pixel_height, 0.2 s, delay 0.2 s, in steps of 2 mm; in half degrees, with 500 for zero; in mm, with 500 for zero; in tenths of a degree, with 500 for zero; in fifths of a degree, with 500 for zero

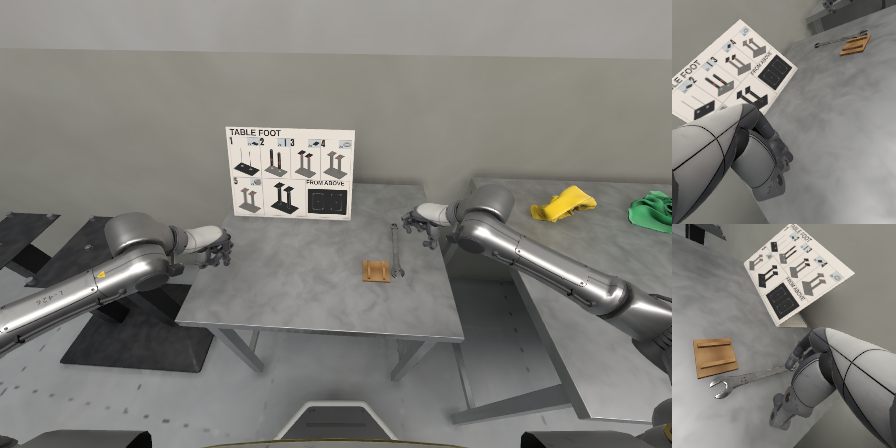R 231 557 444, -2 100 1, -61 -2 79, 26, tips 15 21 123, 17 80 124, 7 47 80, -11 43 71. L -299 566 371, 0 100 0, -57 0 -82, 0, tips 22 -47 87, 19 -51 134, 6 -47 80, -11 -43 72. Base. Head 0 48. Camera 1403, 0 74 67, 100 0 0

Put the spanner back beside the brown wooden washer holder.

R428251434499547499500t500500500i500501500m500500500r500500500 L224261419t500500500i499500500m500500501r500501501 B500500500 E499500
